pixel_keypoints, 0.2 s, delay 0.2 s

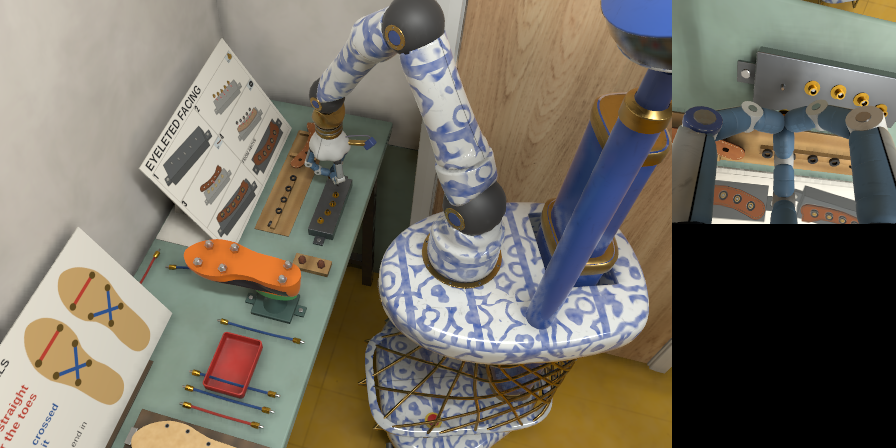R -10 -116 1454, 3 58 81, -59 67 -46, 2, tips 0 -8 133, 8 4 133, -9 5 133. Base. Camera 1178, -3 -58 -81

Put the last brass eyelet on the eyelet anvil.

R498384514501432512498438515t500504497i495497496m505498497
